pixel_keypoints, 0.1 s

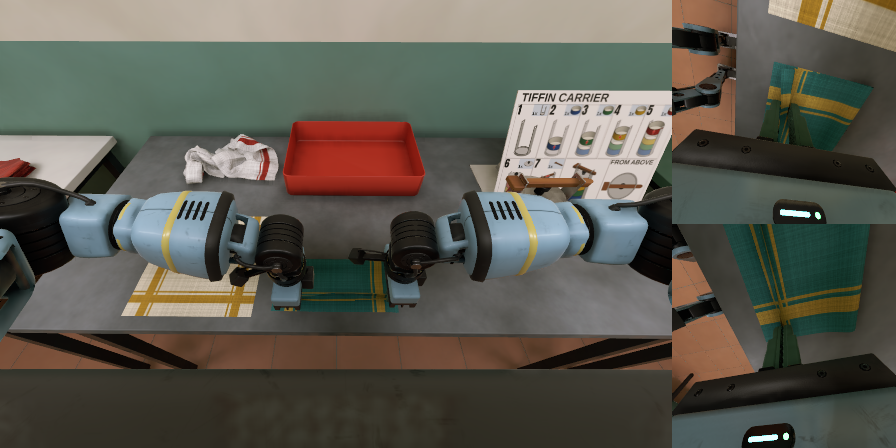R 121 155 567, 0 62 78, 0 -78 62, 2. L -89 159 565, -1 61 79, 1 -79 61, 14. Base. Head 0 52. Camera 562, 0 -62 -79

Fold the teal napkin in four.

R565565500555609504553599496 L451568500459600493458613508 B500500500
